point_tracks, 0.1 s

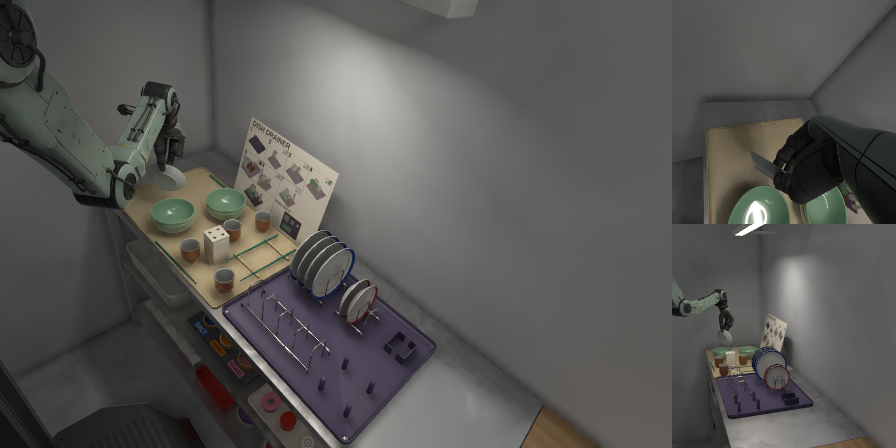R -542 -186 1257, -22 89 40, -4 -41 91, 0, tips 20 47 147, 31 65 149, 8 66 149, -13 52 68. Base. Camera 1729, 16 -76 -63
0: (164.6, 126.3, 1.209)
1: (161.6, 164.9, 1.248)
2: (163.8, 163.1, 1.266)
3: (0.020, 0.047, 0.147)
4: (0.031, 0.065, 0.149)
5: (0.008, 0.066, 0.149)
6: (-0.013, 0.052, 0.068)
base: (0.000, 0.000, 0.000)

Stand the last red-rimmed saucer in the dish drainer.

0: (182.3, 125.9, 1.200)
1: (176.1, 164.2, 1.237)
2: (178.9, 162.6, 1.256)
3: (0.021, 0.054, 0.144)
4: (0.030, 0.060, 0.147)
5: (0.008, 0.062, 0.147)
base: (0.000, 0.000, 0.001)
